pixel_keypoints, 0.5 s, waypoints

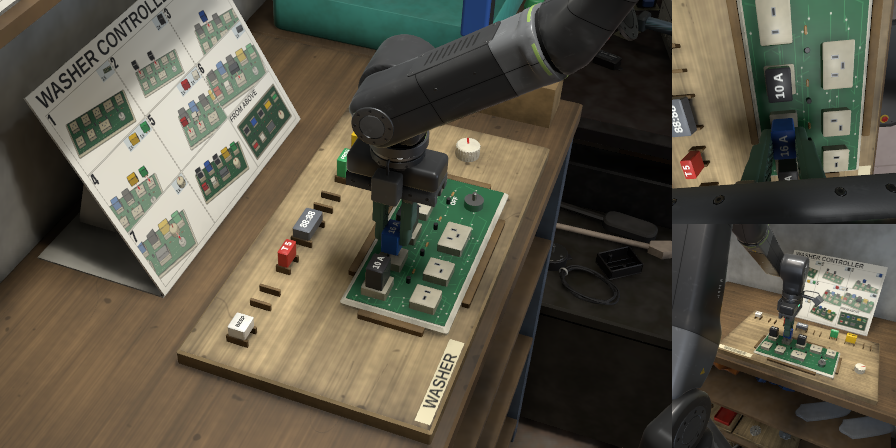R 71 9 1254, 0 75 66, 93 25 -28, 21. Base. Camera 918, 0 -75 -66

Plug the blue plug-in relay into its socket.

R560410509549521506564527510 B500500500
